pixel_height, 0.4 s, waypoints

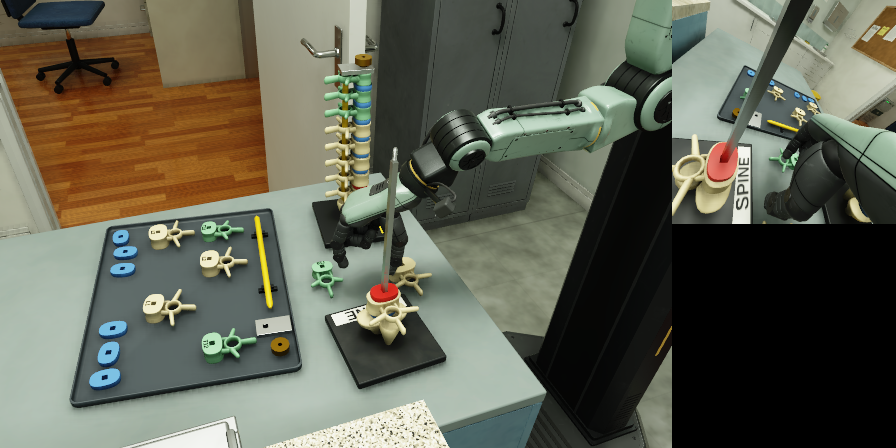R 54 599 685, -1 100 -5, -98 0 20, 38, tips 20 17 149, 20 96 150, 8 52 89, -13 48 80. Base. Camera 686, 0 60 80, 100 0 0

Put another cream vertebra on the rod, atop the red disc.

R363254090487470501501t500500500i500500500m500500499r500500499 B500500500
